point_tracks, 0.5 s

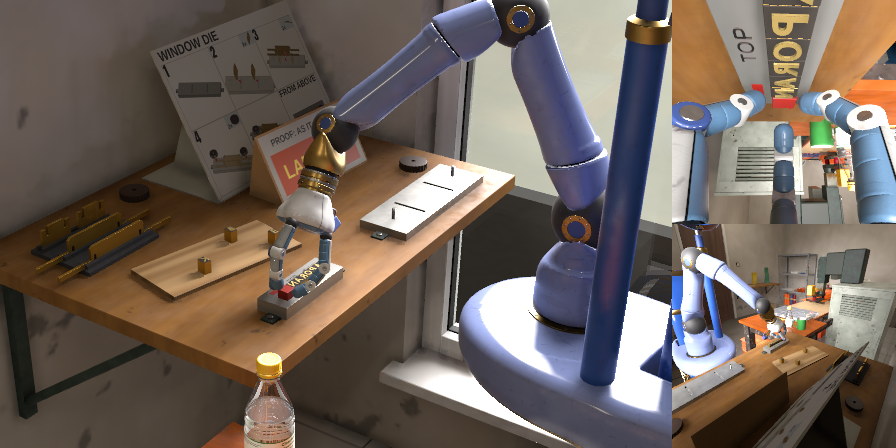R -79 92 1721, -31 95 -8, 54 11 -84, 28, tips 0 -26 146, 19 12 147, -15 8 144. Base. Camera 911, 2 -89 -45
0: (308.0, 208.7, 1.730)
1: (276.0, 280.3, 1.741)
2: (291.5, 285.0, 1.701)
3: (0.000, -0.026, 0.146)
4: (0.019, 0.012, 0.147)
5: (-0.015, 0.008, 0.144)
base: (0.000, 0.000, 0.000)

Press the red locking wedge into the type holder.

0: (308.2, 203.9, 1.727)
1: (275.8, 275.5, 1.739)
2: (292.0, 280.4, 1.697)
3: (0.000, -0.023, 0.146)
4: (0.020, 0.012, 0.146)
5: (-0.019, 0.012, 0.146)
